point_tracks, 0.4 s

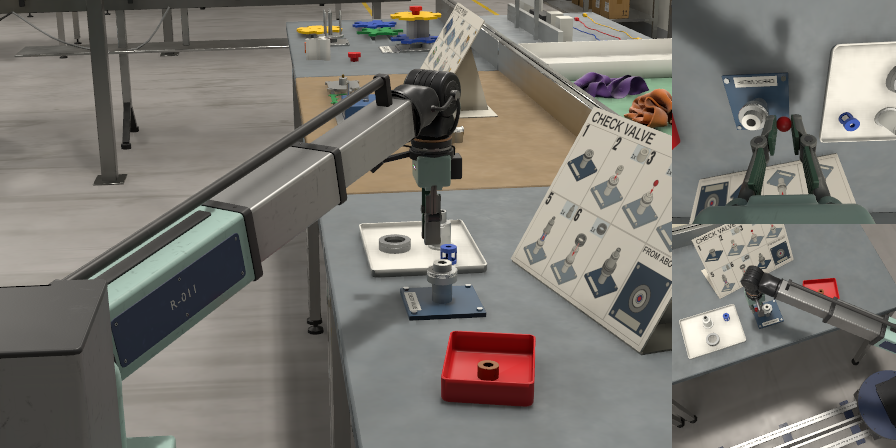R 153 13 1800, 2 95 31, -6 -31 95, 18. Base. Camera 673, -2 -95 -31
0: (430.3, 159.1, 1.763)
1: (431.8, 235.1, 1.782)
2: (428.4, 227.6, 1.819)
base: (0.000, 0.000, 0.000)

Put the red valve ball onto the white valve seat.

0: (442.2, 172.4, 1.720)
1: (443.5, 249.7, 1.741)
2: (440.2, 243.0, 1.772)
